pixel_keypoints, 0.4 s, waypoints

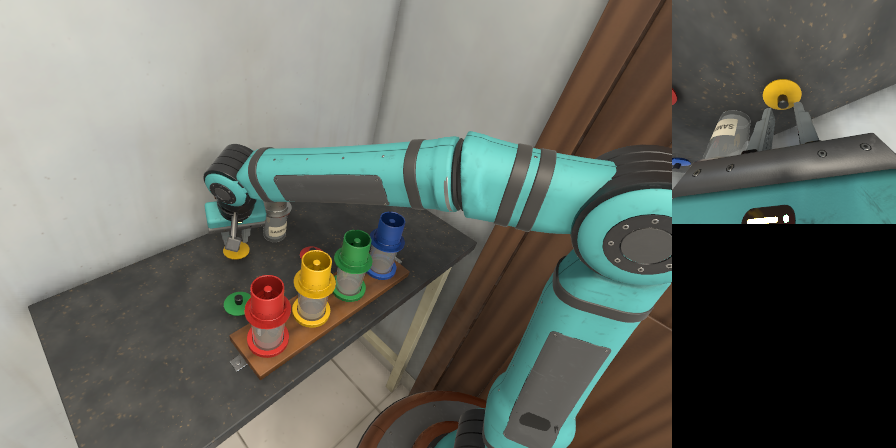R -221 30 817, -23 50 83, -93 14 -34, 28. Camera 613, 12 -76 -63

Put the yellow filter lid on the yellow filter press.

R401486515
